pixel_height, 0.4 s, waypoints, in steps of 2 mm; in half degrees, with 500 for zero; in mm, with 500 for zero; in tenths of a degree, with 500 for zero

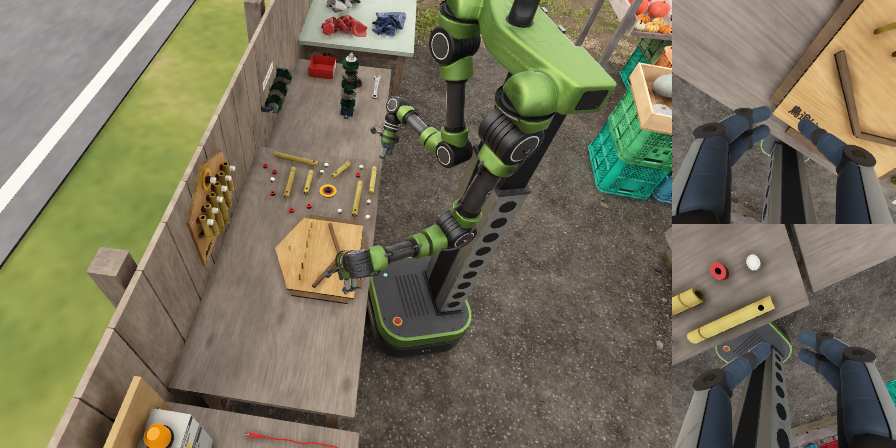R 273 1320 1414, 3 100 8, 43 -8 90, 30, tips 0 -24 145, 12 23 146, -12 23 146. L 81 1308 754, 0 100 0, -41 0 91, 30, tips 0 24 145, 12 -23 146, -12 -23 146. Base. Camera 2225, 3 79 61, 100 -4 0

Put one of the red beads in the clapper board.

R384154452500500499501t500500500i500500501m500500501 L342282457500500500501t500500500i500499501m500499501 B597522456
